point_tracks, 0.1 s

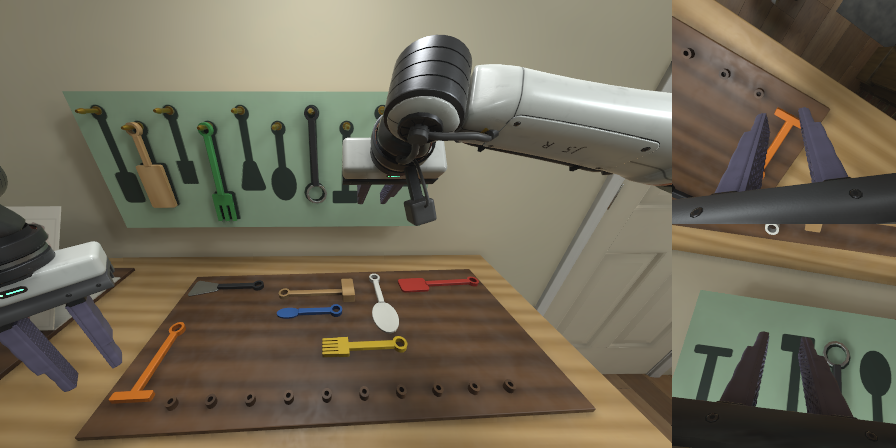R 71 -54 440, -1 21 98, -100 1 -2, 34. L -334 194 306, 0 89 46, -75 31 -59, 34. Base. Head -1 27. Camera 491, 0 -89 -45
0: (385.8, 168.4, 0.322)
1: (385.1, 195.5, 0.440)
2: (357.7, 195.7, 0.439)
10: (36.5, 300.8, 0.251)
11: (61.7, 379.0, 0.290)
12: (116.5, 352.3, 0.321)
base: (0.000, 0.000, 0.000)
head: (-0.012, 0.471)

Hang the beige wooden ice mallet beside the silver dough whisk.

0: (414.5, 179.9, 0.309)
1: (407.5, 214.1, 0.421)
2: (378.9, 214.4, 0.421)
10: (36.5, 300.8, 0.251)
11: (61.6, 381.5, 0.287)
12: (116.2, 350.4, 0.324)
